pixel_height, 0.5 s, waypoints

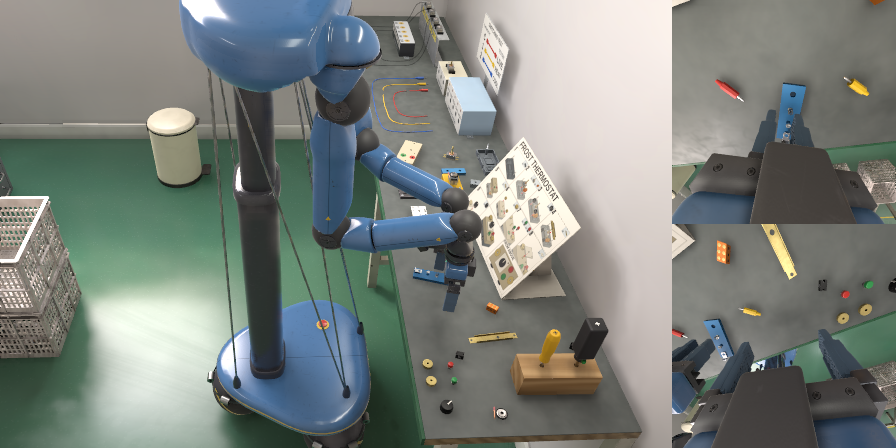R 331 1108 1006, 0 100 0, -17 0 -99, 94. L 345 1187 1191, 0 100 1, -30 0 -95, 24. Base. Camera 1246, 3 66 75, 100 -4 0

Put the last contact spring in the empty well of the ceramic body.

R448290139 L440266050499494500500 B500500500
